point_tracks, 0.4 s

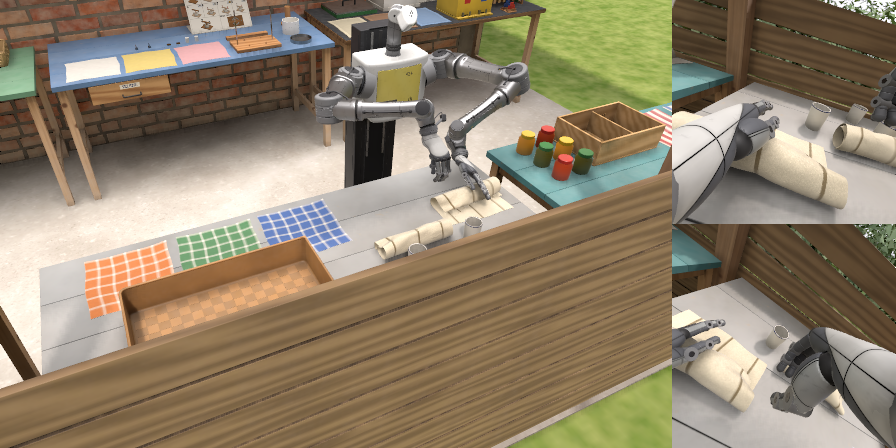R 368 -181 1883, 0 78 62, 42 57 -71, 32, tips 15 26 134, 25 75 135, 6 75 135, -11 76 131. L 464 -124 1983, -46 88 -11, -78 -34 52, 40, tips 30 -104 101, 29 -155 104, 5 -166 110, -20 -157 105. Base. Camera 1188, 0 -78 -62
0: (441.0, 143.9, 1.808)
1: (432.8, 169.5, 1.901)
2: (440.9, 176.6, 1.864)
3: (0.015, 0.026, 0.134)
4: (0.025, 0.075, 0.135)
5: (0.006, 0.075, 0.135)
6: (-0.011, 0.076, 0.131)
10: (470.3, 162.9, 1.996)
11: (449.7, 187.9, 1.999)
12: (463.9, 192.8, 1.968)
13: (0.030, -0.104, 0.101)
14: (0.029, -0.155, 0.104)
15: (0.005, -0.166, 0.110)
16: (-0.020, -0.157, 0.105)
base: (0.000, 0.000, 0.000)

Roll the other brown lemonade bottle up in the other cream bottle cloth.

0: (441.0, 144.0, 1.808)
1: (432.8, 169.5, 1.901)
2: (440.9, 176.7, 1.864)
3: (0.014, 0.026, 0.134)
10: (473.0, 166.8, 1.988)
11: (451.9, 191.4, 1.990)
12: (466.3, 196.7, 1.959)
13: (0.030, -0.104, 0.102)
16: (-0.023, -0.154, 0.108)
